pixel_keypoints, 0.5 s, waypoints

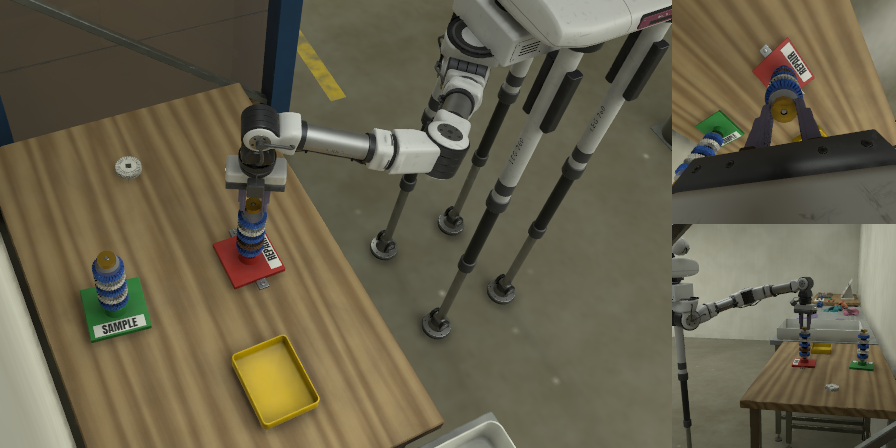R -163 -39 1557, -13 58 81, 99 5 13, 31. Camera 1457, 14 -57 -81

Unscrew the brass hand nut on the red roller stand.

R420411500413482494421457506
